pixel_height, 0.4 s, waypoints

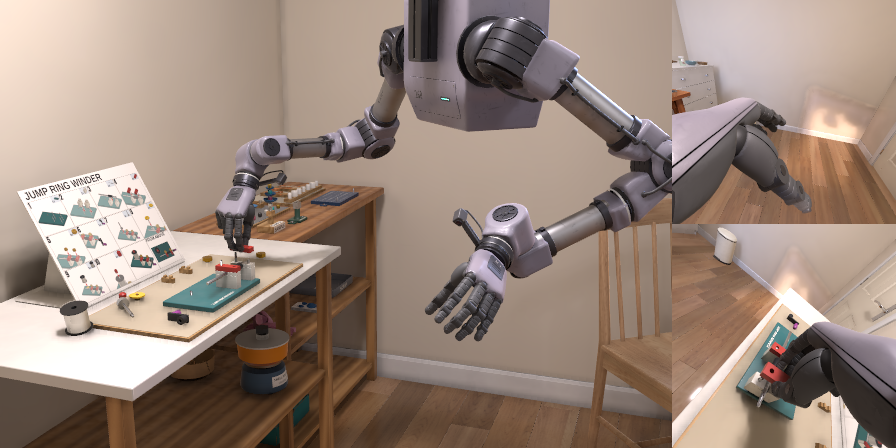R -234 510 1886, 0 100 0, -37 0 -93, 15, tips 15 32 124, 22 62 125, 5 61 125, -12 42 56, -28 39 51. L 157 454 1234, -70 69 -18, -8 17 98, 96, tips 15 12 123, 26 -105 124, 5 -106 125, -16 -106 122, -40 -102 103. Base. Camera 619, 0 24 97, 100 2 0

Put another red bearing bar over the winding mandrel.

R240245105497496498485t502518494i499490497m500490496r500500500l500500500 L438314164 B500500500
